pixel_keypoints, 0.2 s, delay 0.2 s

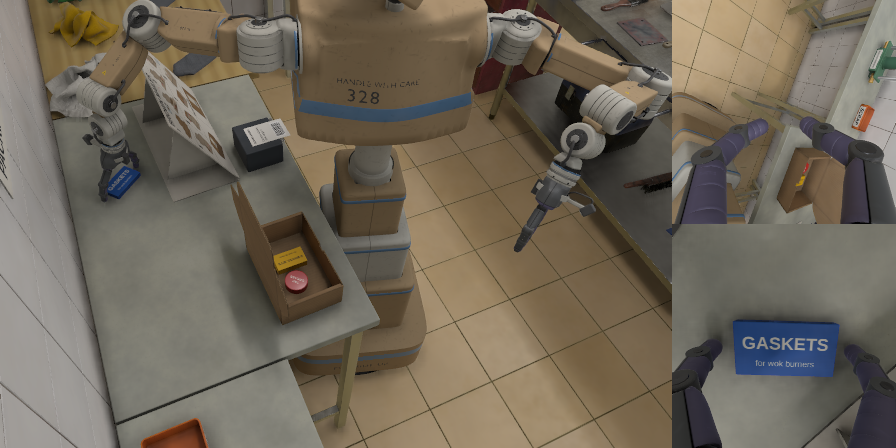R -592 -120 1521, -19 53 82, 41 -72 56, 120, tips 0 -68 146, 0 68 147. L 388 40 1158, -38 85 36, -47 16 -87, 30, tips 0 23 146, 0 -23 146. Base. Camera 1189, 5 -60 -80

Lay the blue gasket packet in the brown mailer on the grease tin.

R279393502270458503300410500t500505500i500495500 L713452500681530498685522502t500501500i500500500 B500500500
